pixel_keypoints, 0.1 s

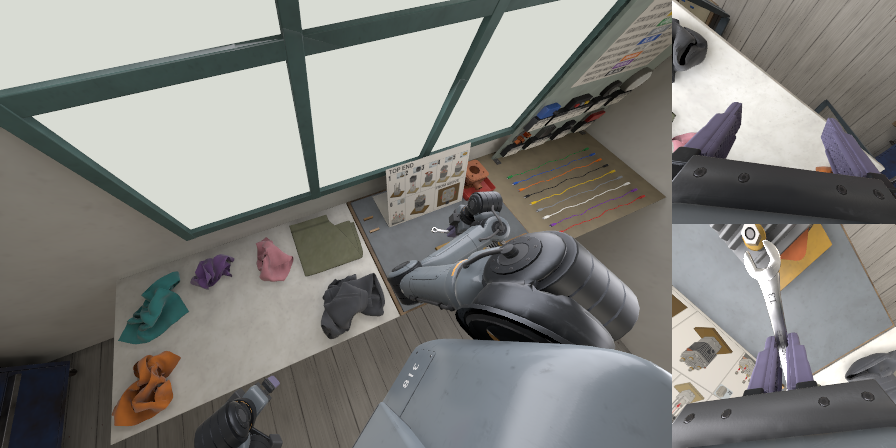R 437 30 845, 0 43 90, -14 89 -43, 12. L -198 457 580, 0 44 90, -64 69 -34, 94. Base. Head -50 64. Camera 1010, 0 -44 -90

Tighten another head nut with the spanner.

R629492513613510508612516514 L406784500 B500500500
